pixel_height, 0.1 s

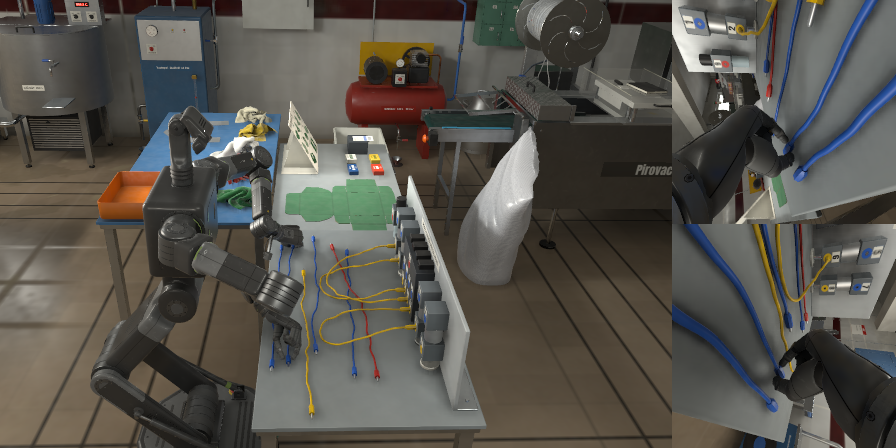R -111 1166 1330, 3 71 -70, 100 0 4, 8, tips 15 31 124, 16 63 125, 7 45 62, -10 43 55, -22 42 50. L -136 1167 1959, -3 72 69, -100 0 -5, 8, tips 14 -32 124, 15 -63 125, 7 -46 62, -10 -43 55, -22 -42 51. Base. Camera 1181, 1 48 88, 100 -3 0

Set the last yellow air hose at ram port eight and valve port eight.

R287351028499500511503t500497500i499502500m500498507r500498506l501498505 L292242027499500510502t501503500i500500500m500502504r500502504l500501503 B500500500
